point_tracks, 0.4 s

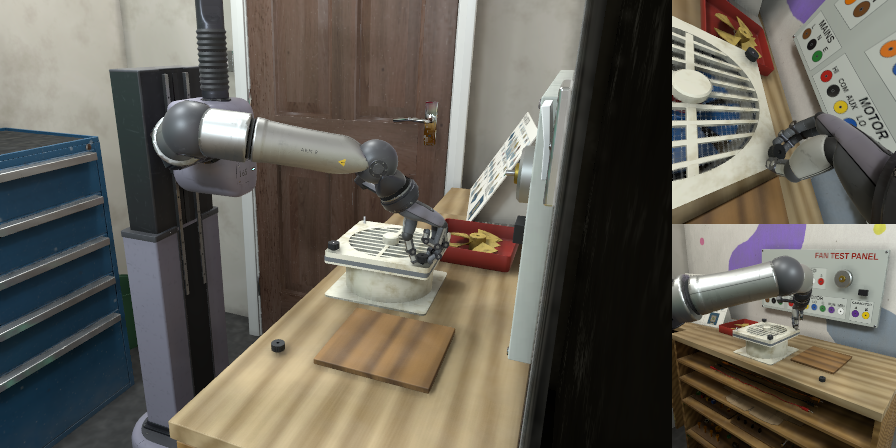R 152 57 919, -1 95 32, 97 -6 23, 15, tips 12 25 104, 20 53 105, 5 52 105, -9 36 47. Base. Camera 463, 0 -94 -33
0: (426.0, 189.5, 0.880)
1: (412.0, 256.1, 0.915)
2: (430.4, 254.6, 0.923)
3: (0.012, 0.025, 0.104)
4: (0.020, 0.053, 0.105)
5: (0.005, 0.052, 0.105)
6: (-0.009, 0.036, 0.047)
base: (0.000, 0.000, 0.000)

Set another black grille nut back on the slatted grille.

0: (425.8, 189.5, 0.880)
1: (416.2, 254.0, 0.924)
2: (426.9, 256.3, 0.914)
3: (0.012, 0.037, 0.101)
4: (0.019, 0.047, 0.103)
5: (0.004, 0.044, 0.101)
